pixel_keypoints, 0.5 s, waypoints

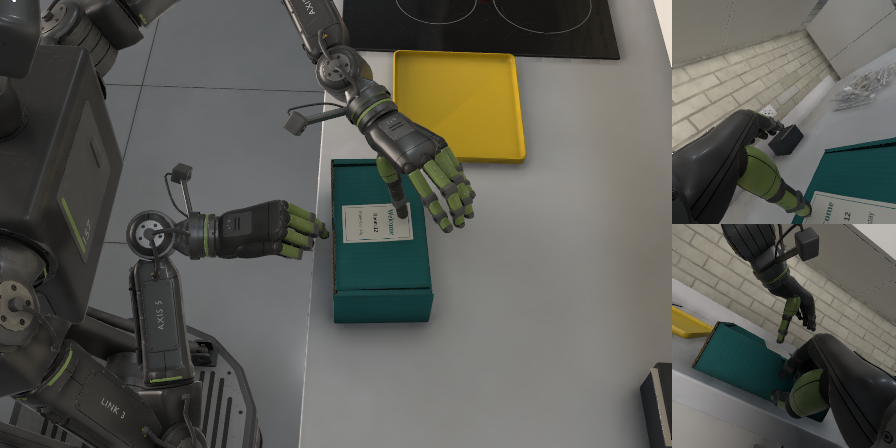R -32 19 1193, 76 29 59, 65 -39 -65, 7, tips 15 31 124, 15 62 125, 6 44 74, -10 40 66, -21 39 60. L 117 -11 1103, 36 88 32, -45 -13 88, 96, tips 15 12 123, 21 -104 125, 4 -106 125, -13 -107 121, -28 -101 104. Base. Camera 1023, 0 -59 -81

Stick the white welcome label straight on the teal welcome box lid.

R408481500469525501483512499t500500500i500500500m500500501r501500500l500500500 L561363499569478500617497500t500500500i500498500m500500500r500500501l499497498 B500500500
